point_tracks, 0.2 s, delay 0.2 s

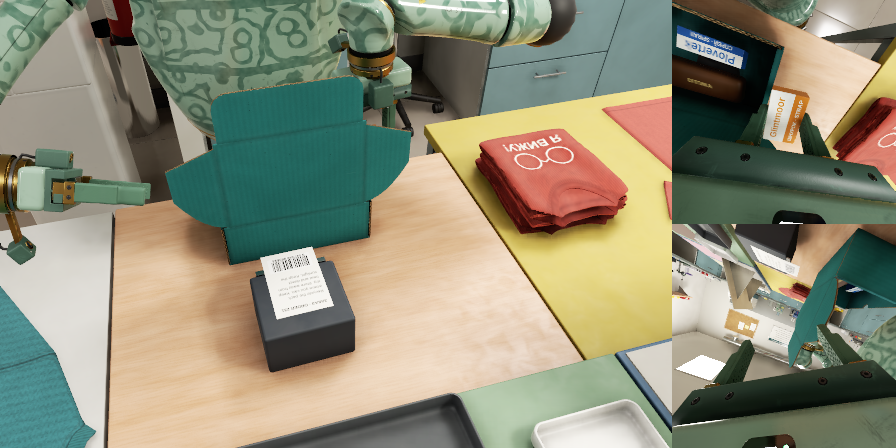R -246 -38 697, 96 6 26, -25 -12 96, 89. L 58 -136 903, 5 76 65, 93 -26 24, 43. Base. Camera 656, -2 -73 -68
0: (29.6, 184.9, 0.666)
1: (132.5, 195.4, 0.645)
2: (140.2, 189.7, 0.749)
10: (370.4, 67.8, 0.825)
11: (388.7, 133.7, 0.911)
12: (352.9, 142.6, 0.895)
base: (0.000, 0.000, 0.000)

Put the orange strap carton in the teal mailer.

0: (29.5, 184.7, 0.666)
1: (132.3, 195.3, 0.645)
2: (140.0, 189.6, 0.749)
10: (298.6, 83.2, 0.802)
11: (322.1, 151.4, 0.883)
12: (289.0, 157.8, 0.874)
